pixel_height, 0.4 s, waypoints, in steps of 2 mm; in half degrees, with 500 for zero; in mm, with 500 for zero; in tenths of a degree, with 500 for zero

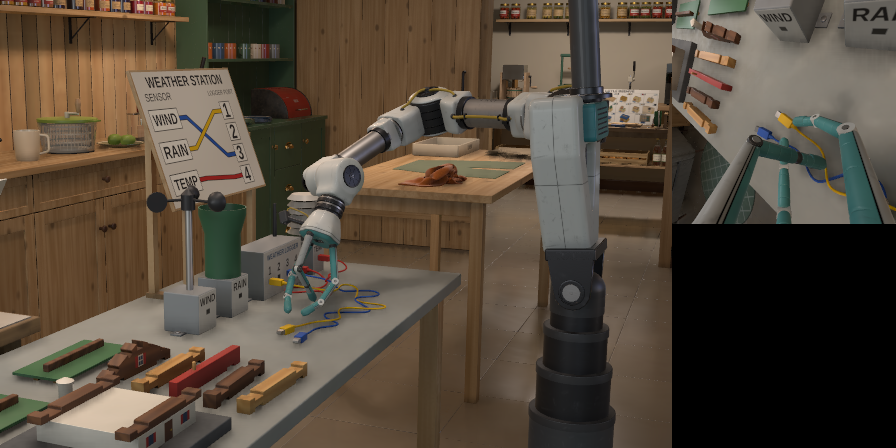R -79 496 1817, -31 82 -47, 46 57 68, 52, tips 0 53 154, 19 11 200, -19 11 200. Base. Camera 1305, 0 18 98, 100 -1 0

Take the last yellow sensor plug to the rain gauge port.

R287318394501499501499t500500500i500500500m500500500 B500500500
